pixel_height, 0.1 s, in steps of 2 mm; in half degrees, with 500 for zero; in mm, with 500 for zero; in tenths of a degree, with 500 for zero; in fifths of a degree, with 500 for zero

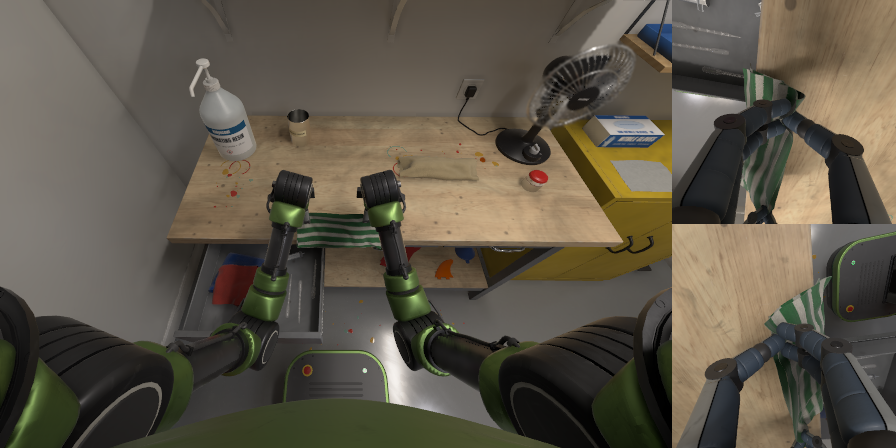R 103 667 442, 0 100 1, -8 2 -100, 0, tips 0 -7 144, 12 1 146, -12 3 146. L -101 668 442, 0 100 1, -9 -1 100, 0, tips 0 7 144, 12 -2 146, -12 -4 144. Base. Head 0 58. Camera 1639, 0 85 53, 100 0 0

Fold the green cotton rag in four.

R367210482503498500500t500530480i500475485m500476486 L303210483503502500500t500472481i500523486m500519489 B500500500
